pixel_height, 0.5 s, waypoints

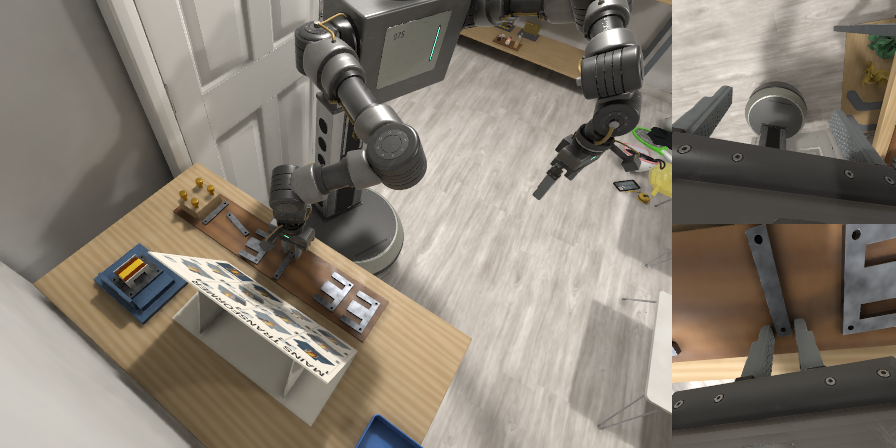R -61 879 517, 0 100 0, -89 0 45, 25. L 559 621 572, 0 100 0, -84 0 -55, 110. Base. Camera 901, 5 82 57, 100 -7 0

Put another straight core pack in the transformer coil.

R292250021500499500477 L554183279 B500500500
